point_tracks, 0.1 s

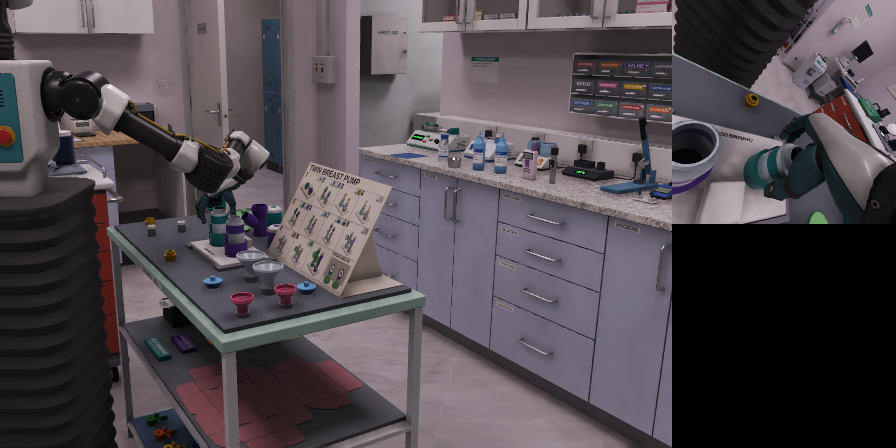R -357 -15 2018, -8 94 33, -99 -4 -15, 70, tips 14 0 125, 24 84 125, 6 86 125, -10 41 58, -22 41 53. Base. Camera 613, 0 -97 -26
0: (217.0, 179.5, 1.979)
1: (231.2, 218.5, 2.025)
2: (200.7, 217.4, 2.011)
3: (0.014, 0.000, 0.125)
4: (0.024, 0.084, 0.125)
5: (0.006, 0.086, 0.125)
6: (-0.010, 0.041, 0.058)
7: (-0.022, 0.041, 0.053)
base: (0.000, 0.000, 0.000)

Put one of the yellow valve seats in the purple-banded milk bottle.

0: (217.0, 179.4, 1.979)
1: (231.3, 218.5, 2.025)
2: (200.6, 217.4, 2.011)
3: (0.015, 0.004, 0.125)
4: (0.023, 0.089, 0.125)
5: (0.006, 0.090, 0.125)
6: (-0.010, 0.041, 0.062)
7: (-0.021, 0.039, 0.058)
